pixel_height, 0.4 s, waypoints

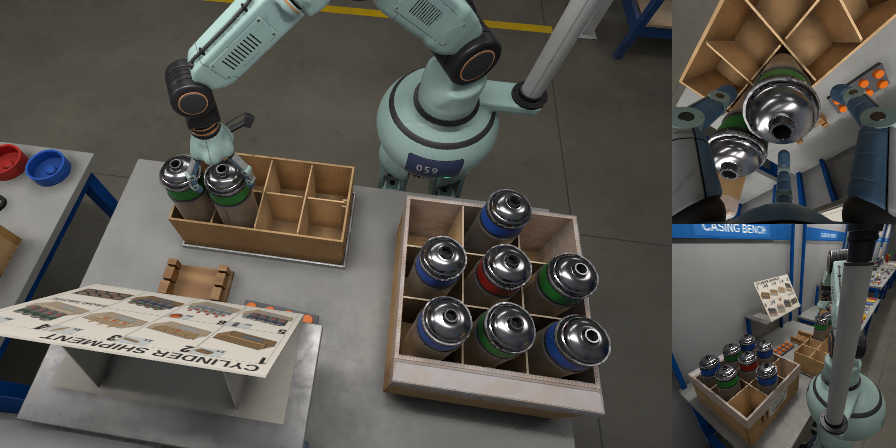R -253 773 544, 0 100 0, 11 0 -99, 114, tips 0 -65 147, 57 32 147, -56 32 147. Base. Camera 1083, 0 88 47, 100 0 0

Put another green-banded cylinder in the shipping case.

R245176349500493500499t500500500i499500500m500500500
